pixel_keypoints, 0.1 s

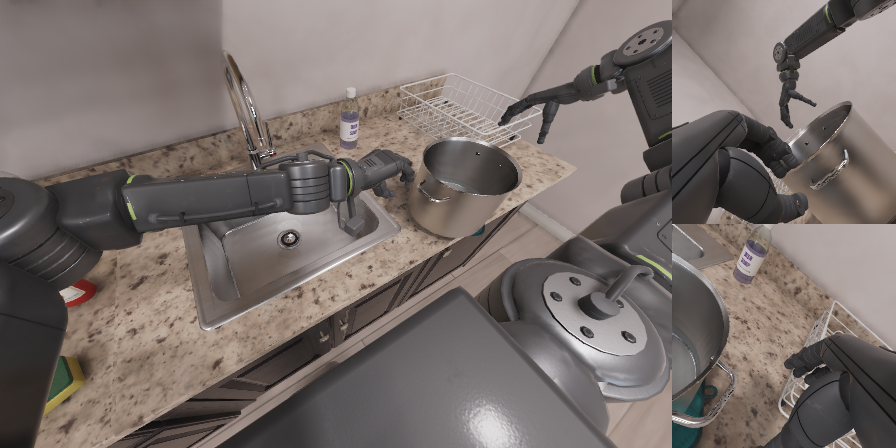R 463 -234 559, -7 66 75, -52 -67 53, 81, tips 13 -11 103, 17 89 104, 4 90 105, -11 90 103, -23 88 86. L 120 -72 433, 52 23 82, -67 70 23, 21, tips 12 -23 104, 20 -56 105, 5 -57 105, -8 -34 55, -18 -33 50. Camera 673, 0 -62 -79

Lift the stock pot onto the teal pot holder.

done
